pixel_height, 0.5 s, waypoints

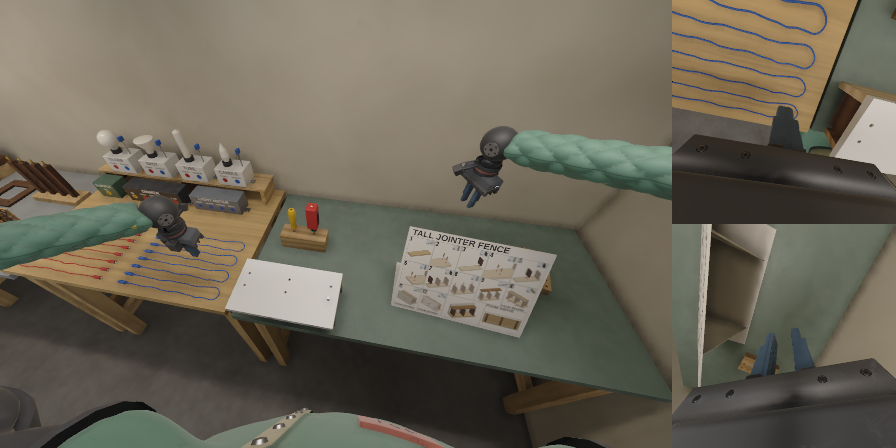R 429 553 610, 1 100 4, -33 -4 94, 21. L -468 682 496, 2 100 9, 98 0 -18, 0. Base. Camera 866, 0 74 68, 100 0 0

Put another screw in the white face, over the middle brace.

R515206281499500500500 L194252183 B500500500
